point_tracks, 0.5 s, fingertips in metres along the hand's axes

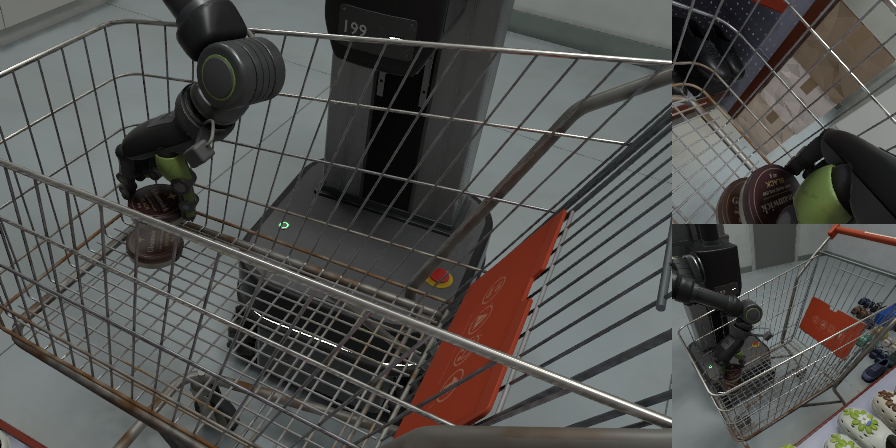R -214 -30 803, -8 77 63, -93 -29 23, 46, tips 16 6 114, 17 86 112, 7 50 61, -12 46 57, -25 44 52. Camera 1017, 8 -77 -63
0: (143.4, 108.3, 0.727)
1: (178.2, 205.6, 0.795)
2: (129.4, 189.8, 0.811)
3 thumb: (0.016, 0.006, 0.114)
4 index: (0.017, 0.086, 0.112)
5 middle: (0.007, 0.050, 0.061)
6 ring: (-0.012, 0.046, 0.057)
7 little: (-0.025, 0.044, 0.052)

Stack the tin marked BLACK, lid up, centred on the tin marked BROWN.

0: (139.6, 140.9, 0.755)
1: (167.9, 230.3, 0.825)
2: (131.7, 218.2, 0.837)
3 thumb: (0.017, 0.016, 0.114)
4 index: (0.017, 0.079, 0.113)
6 ring: (-0.012, 0.046, 0.056)
